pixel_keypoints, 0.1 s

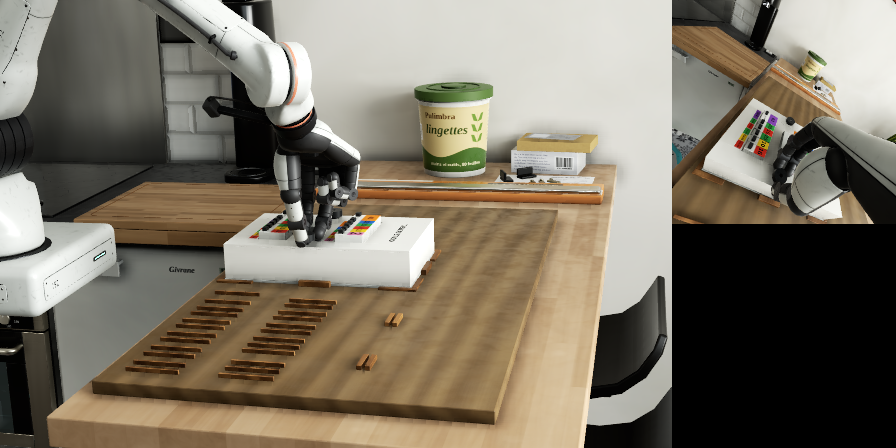R -47 10 1729, 0 97 25, 39 -23 89, 17, tips 19 47 176, 34 86 178, 9 86 177, -14 57 88, -30 57 79. Base. Camera 544, -4 -97 -25

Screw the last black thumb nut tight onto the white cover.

R466394500463509506474505495t504515496i499493498m500495498r500501496l500501497 B500500500
